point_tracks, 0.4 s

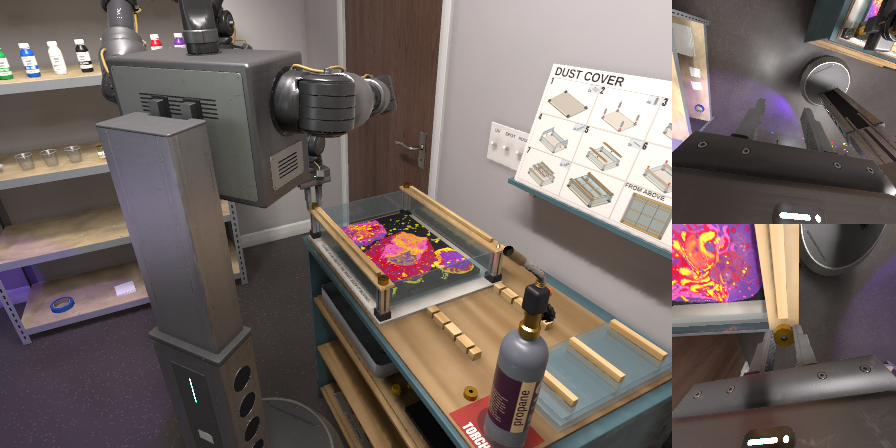R -72 -66 1409, 3 88 48, -83 29 -48, 25. L -341 -411 1365, 3 88 48, 44 42 -79, 50. Base. Camera 1588, -3 -88 -48
0: (310.8, 168.8, 1.351)
1: (318.8, 201.1, 1.420)
2: (307.1, 204.8, 1.399)
10: (222.3, 54.5, 1.308)
11: (231.0, 96.5, 1.338)
12: (225.7, 92.6, 1.393)
base: (0.000, 0.000, 0.000)

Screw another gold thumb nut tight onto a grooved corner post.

0: (310.8, 169.4, 1.353)
1: (321.9, 202.1, 1.417)
2: (304.1, 204.8, 1.404)
10: (222.4, 54.5, 1.308)
11: (231.1, 96.5, 1.338)
12: (225.7, 92.6, 1.394)
